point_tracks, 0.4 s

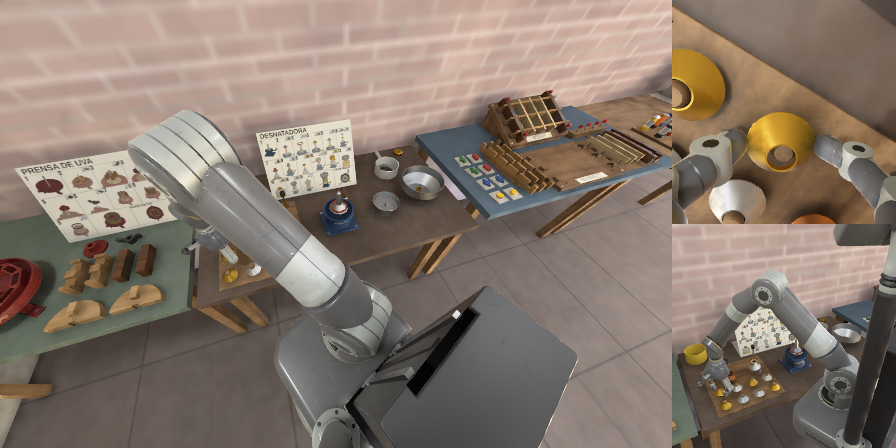R -417 110 860, -3 57 82, -72 -58 38, 52, tips 0 -41 176, 30 103 173, 0 34 178, -30 101 174. Base. Camera 792, 0 -59 -80
0: (213.2, 235.2, 0.762)
1: (231.5, 257.8, 0.846)
2: (221.4, 246.0, 0.874)
3: (0.000, -0.041, 0.176)
4: (0.030, 0.103, 0.173)
5: (0.000, 0.034, 0.178)
6: (-0.030, 0.101, 0.174)
base: (0.000, 0.000, 0.000)

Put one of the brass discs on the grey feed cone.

0: (216.8, 221.4, 0.723)
1: (234.4, 245.2, 0.810)
2: (225.9, 235.7, 0.832)
3: (0.000, -0.036, 0.175)
4: (0.030, 0.101, 0.174)
5: (0.000, 0.025, 0.176)
6: (-0.030, 0.098, 0.176)
